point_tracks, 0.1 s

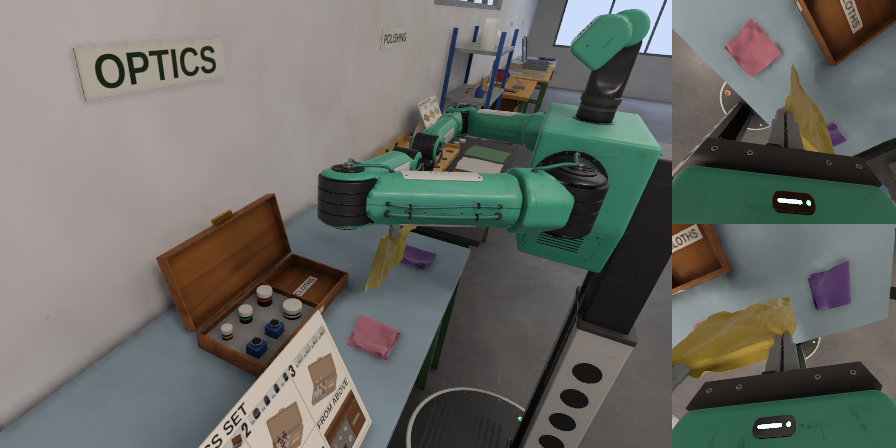R 243 -43 1265, -7 87 48, 58 -35 73, 2. L 161 25 1125, -6 87 48, -25 -48 84, 2. Base. Camera 829, 6 -87 -48
0: (419.2, 173.6, 1.208)
1: (410.9, 210.5, 1.257)
2: (414.0, 208.2, 1.273)
10: (398.4, 192.7, 1.067)
11: (391.2, 229.9, 1.135)
12: (394.1, 233.9, 1.116)
base: (0.000, 0.000, 0.000)

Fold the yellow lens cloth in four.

0: (430.1, 181.6, 1.202)
1: (421.6, 218.3, 1.252)
2: (424.4, 216.1, 1.267)
10: (411.2, 201.1, 1.059)
11: (403.2, 238.1, 1.126)
12: (406.4, 242.2, 1.108)
